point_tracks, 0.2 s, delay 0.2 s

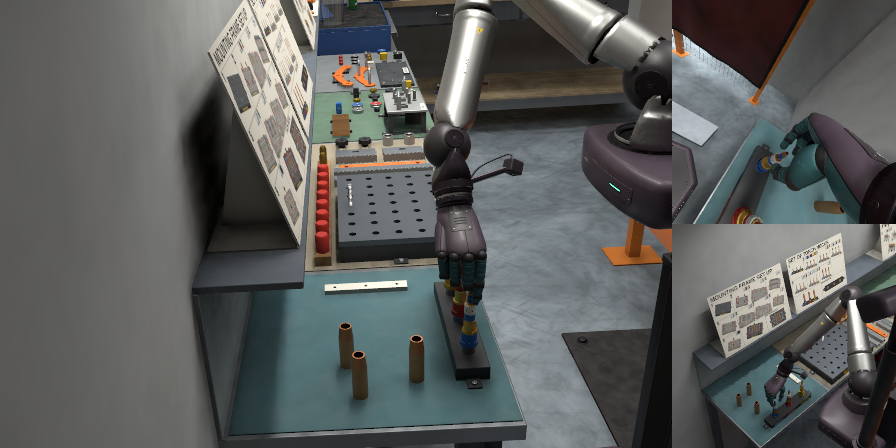R 219 106 1133, 12 90 43, 0 43 -90, 14, tips 15 27 124, 15 68 125, 7 43 74, -10 40 66, -22 39 60. Base. Camera 753, -6 -89 -45
0: (469.2, 221.7, 1.082)
1: (470.3, 283.6, 1.148)
2: (474.0, 294.5, 1.118)
3: (0.015, 0.027, 0.124)
4: (0.015, 0.068, 0.125)
5: (0.007, 0.043, 0.074)
6: (-0.010, 0.040, 0.066)
7: (-0.022, 0.039, 0.060)
base: (0.000, 0.000, 0.000)

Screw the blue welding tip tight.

0: (469.4, 222.3, 1.081)
1: (467.4, 284.4, 1.147)
2: (476.5, 294.5, 1.117)
7: (-0.021, 0.039, 0.060)
